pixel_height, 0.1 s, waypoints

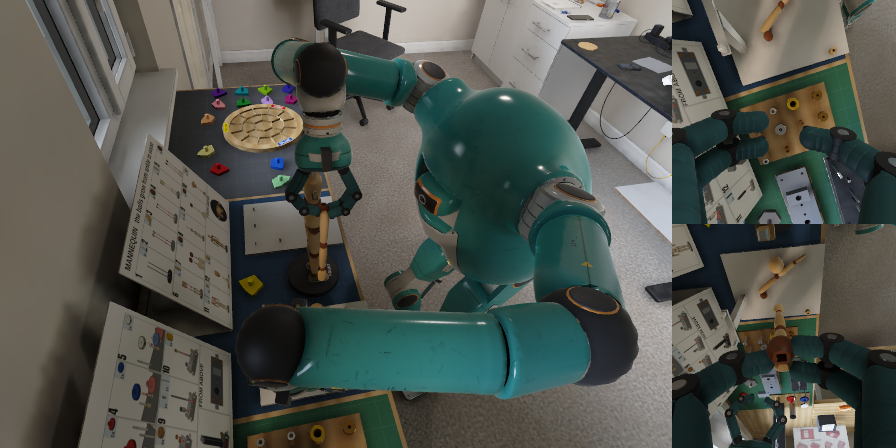R 0 478 461, 5 96 -28, 99 -1 15, 10, tips 0 -16 129, 12 12 131, -12 11 131. L -30 569 213, 5 97 22, 99 -2 -16, 23, tips 0 21 129, 12 -19 130, -12 -19 131. Base. Camera 822, 3 73 68, 100 -4 0

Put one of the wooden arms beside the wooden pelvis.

R319189352518495499490t500511494i500491495m500489493 L299379253501500500499t500500500i500500500m500499500 B500500500
